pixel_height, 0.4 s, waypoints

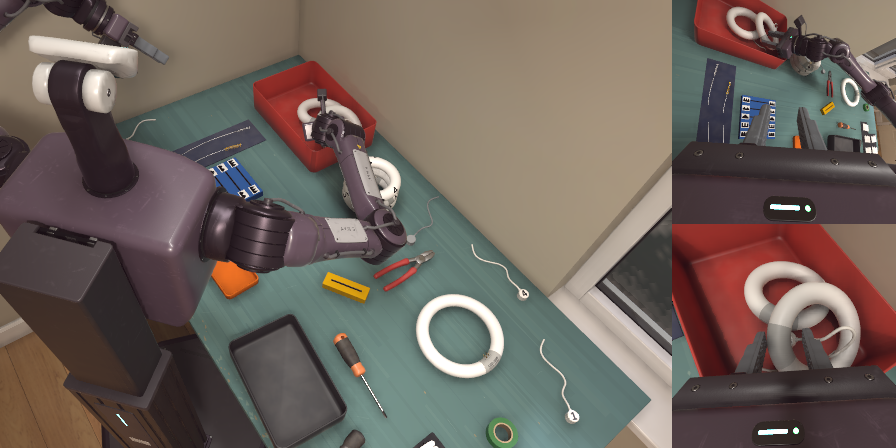R 52 1062 1092, -2 68 73, 97 -16 18, 43. L -319 756 963, 75 66 4, 47 -49 -73, 33. Base. Camera 1134, 7 81 58, 100 -8 0

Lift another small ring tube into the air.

R324098188500500500500 L158056378 B500500500
